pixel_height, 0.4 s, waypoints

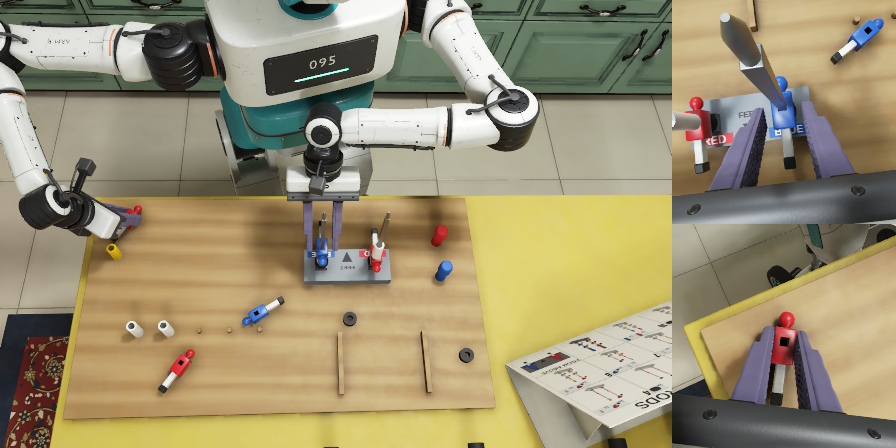R -393 1071 518, 22 90 38, 86 0 -51, 21. L 19 982 426, 2 90 -44, -100 0 -3, 38. Base. Camera 1103, 4 90 43, 100 -5 0

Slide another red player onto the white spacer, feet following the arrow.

R121205083500500500479 L322224162500500500500 B500500500
